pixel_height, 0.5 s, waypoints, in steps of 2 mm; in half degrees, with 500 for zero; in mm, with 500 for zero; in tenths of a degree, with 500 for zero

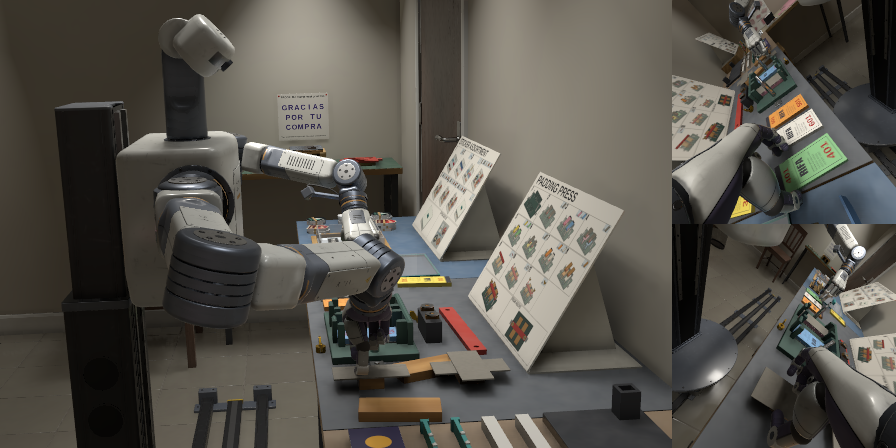R 20 498 1238, 0 100 0, -7 0 100, 34, tips 15 13 109, 15 81 110, 6 43 74, -10 40 66, -22 39 59. L 26 491 1791, 0 100 0, -17 0 99, 58, tips 15 -10 124, 24 -83 125, 6 -83 126, -10 -40 66, -21 -39 60. Base. Camera 1328, -1 21 98, 100 3 0

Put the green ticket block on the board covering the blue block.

R357373409501500501500t500501500i501500500m500500500r500500500l500499499 L353270418500500500499t500501500i500499500m500500500r500500500l499500499 B500500500
